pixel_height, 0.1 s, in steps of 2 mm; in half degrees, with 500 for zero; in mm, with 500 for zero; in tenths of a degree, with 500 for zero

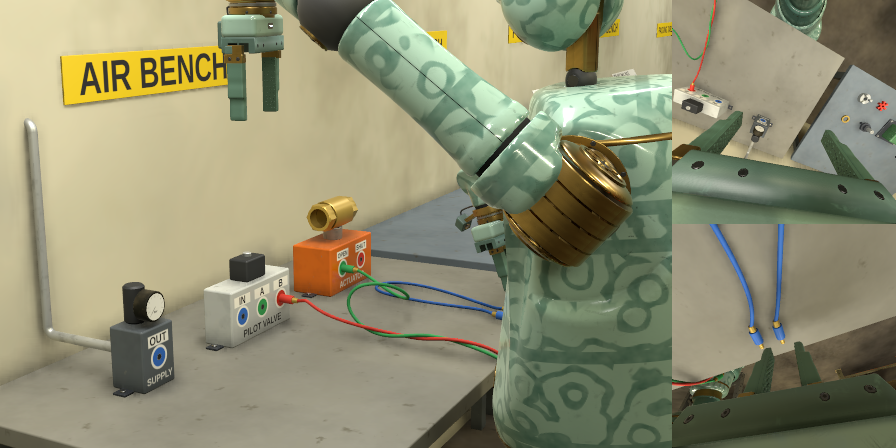R 329 510 1790, 28 94 -21, 62 -1 78, 29. L -110 130 1324, 0 100 0, -28 0 -96, 110. Base. Camera 1434, 0 22 98, 100 1 0

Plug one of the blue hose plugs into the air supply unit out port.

R512282461500502500500 L254106652 B500500500
